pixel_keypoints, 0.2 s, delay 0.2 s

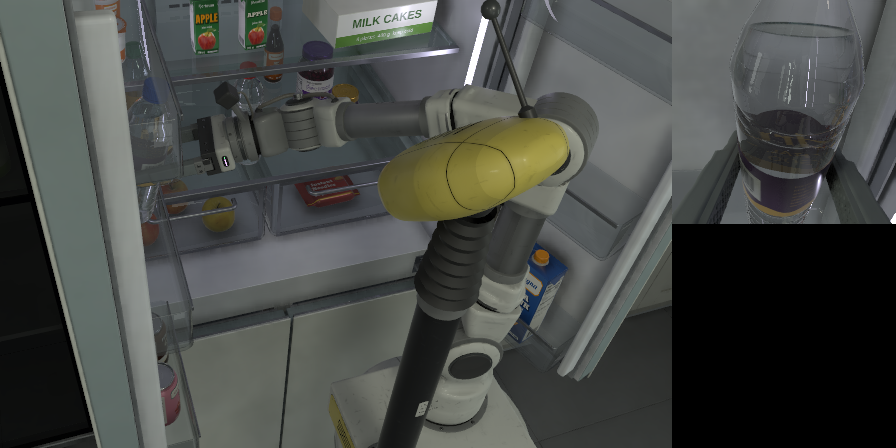R -281 -84 1004, -97 23 -5, -20 -70 69, 57. Camera 1001, 10 -71 -70

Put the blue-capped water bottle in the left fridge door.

R362389502286461525287414517
